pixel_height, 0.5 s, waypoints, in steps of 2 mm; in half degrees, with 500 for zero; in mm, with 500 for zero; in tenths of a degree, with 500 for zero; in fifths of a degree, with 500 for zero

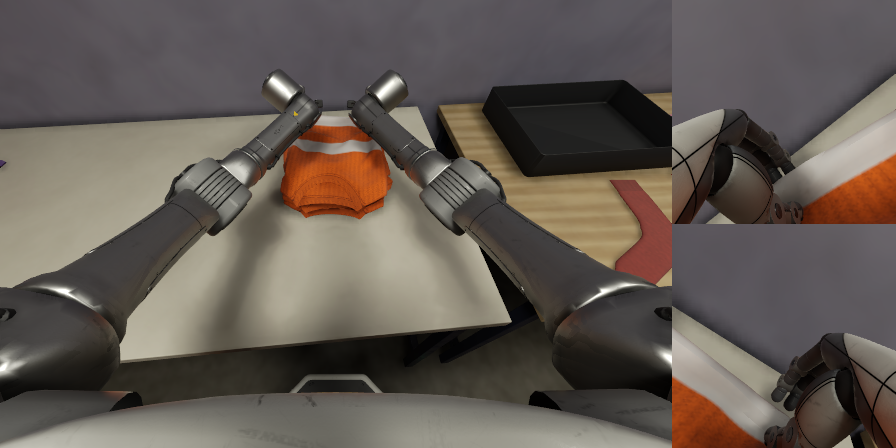R 108 545 786, 0 97 23, 0 -23 97, 25, tips 15 28 134, 25 70 136, 7 70 136, -11 71 131. L -113 543 787, 0 97 23, 0 23 -97, 25, tips 15 -29 134, 25 -70 135, 6 -70 135, -11 -70 131. Base. Head 0 55. Camera 1438, 0 82 57, 100 0 0

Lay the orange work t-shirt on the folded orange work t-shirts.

R369115448501500500511t500495500i500508500m500508500r500508500 L300115449501500500517t498510500i500491500m500491500r500491500 B500500500
